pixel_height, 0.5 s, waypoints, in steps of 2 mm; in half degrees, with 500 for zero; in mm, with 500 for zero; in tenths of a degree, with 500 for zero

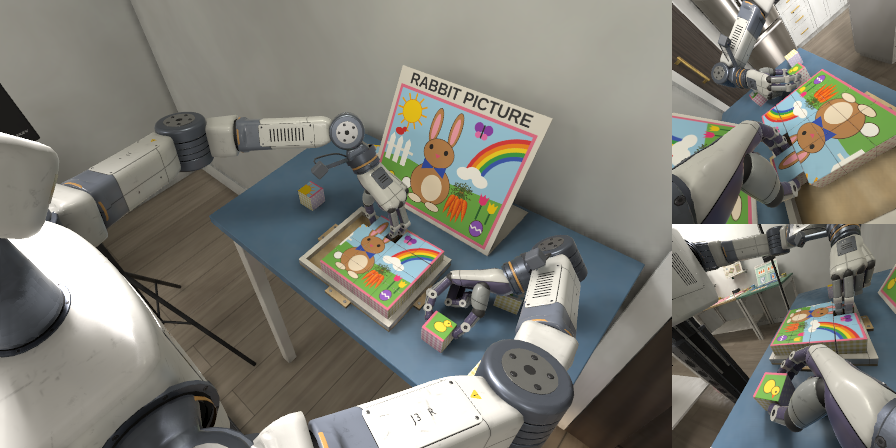R 129 703 388, -57 56 -60, -72 1 70, 40, tips 15 19 124, 24 74 125, 7 74 125, -10 43 55, -22 42 51. L 37 688 619, -1 100 -2, -72 1 69, 40, tips 16 -19 124, 24 -74 125, 6 -74 125, -10 -43 56, -22 -42 51. Base. Camera 1588, -7 73 68, 100 10 0

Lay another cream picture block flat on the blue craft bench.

R443321442500500500515t500493500i500508500m500509500r500496504l501498505 L383225450500500500514t499508500i500493500m500492500r500503503l501503503
